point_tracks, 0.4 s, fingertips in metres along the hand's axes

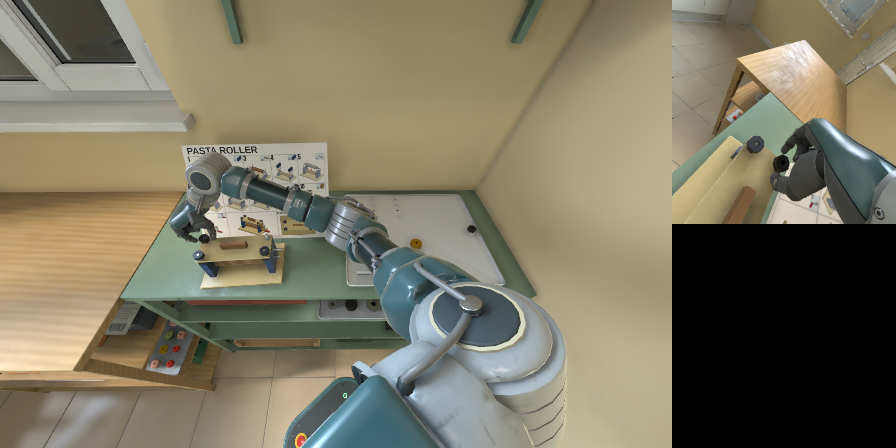R -362 38 609, 2 62 78, -99 13 -7, 19, tips 15 24 124, 15 72 125, 7 44 72, -9 40 62, -22 39 58. Base. Head -39 50. Camera 617, 0 -64 -77
0: (176.6, 207.2, 0.515)
1: (209.5, 236.1, 0.611)
2: (194.6, 238.0, 0.608)
3 thumb: (0.015, 0.024, 0.124)
4 index: (0.015, 0.072, 0.125)
5 middle: (0.007, 0.044, 0.072)
6 ring: (-0.009, 0.040, 0.062)
7 little: (-0.022, 0.039, 0.058)
base: (0.000, 0.000, 0.000)
head: (-0.680, 0.874)

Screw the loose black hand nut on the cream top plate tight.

0: (177.1, 205.8, 0.516)
1: (206.9, 232.1, 0.618)
2: (196.8, 239.8, 0.602)
3 thumb: (0.015, 0.026, 0.124)
4 index: (0.015, 0.068, 0.125)
5 middle: (0.007, 0.044, 0.074)
6 ring: (-0.010, 0.040, 0.066)
7 little: (-0.021, 0.039, 0.060)
